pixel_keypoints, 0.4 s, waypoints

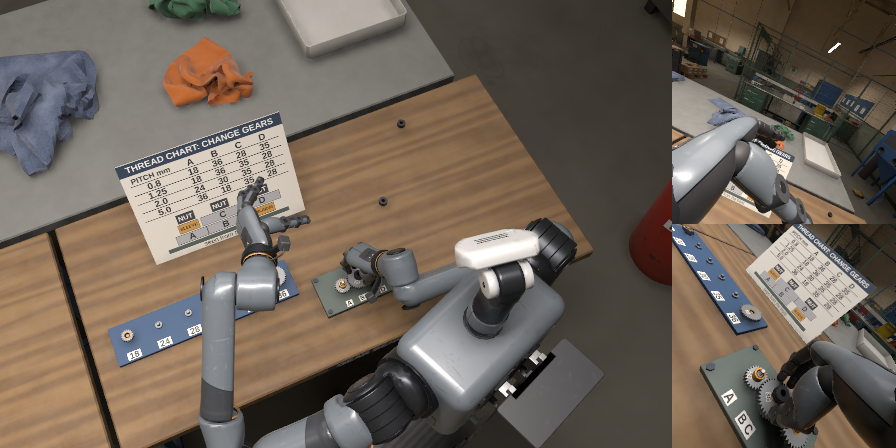R 57 126 1786, 0 45 89, -71 -62 32, 34, tips 16 21 124, 26 72 125, 6 72 124, -13 40 64. L -109 -41 1384, 53 -43 73, 79 57 -23, 96, tips 17 13 122, 29 -106 124, 6 -107 125, -18 -107 121. Base. Camera 2581, 0 -45 -89

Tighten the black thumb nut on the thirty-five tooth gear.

R524543500534572506510574495t500500500i500500500m500500500r500500503 L405507500 B500500500
